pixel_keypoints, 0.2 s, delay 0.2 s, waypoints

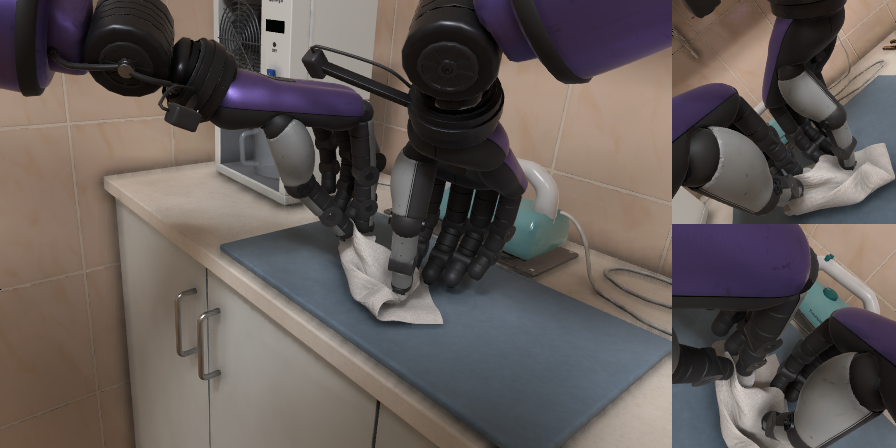R 100 58 732, -19 90 39, 49 -26 83, 30, tips 26 54 218, 37 109 219, 7 110 219, -22 111 213, -48 113 191. L 20 -9 740, 30 80 51, -84 48 -25, 0, tips 27 -68 218, 38 -92 221, 7 -92 220, -22 -89 213, -48 -92 192. Camera 1204, 7 -93 -37

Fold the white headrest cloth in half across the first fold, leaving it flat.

R597440495567573504579559489t500506500i500492500m500492500r500492500l500491500 L485369500506494500521482501t501472490i498518493m501506497
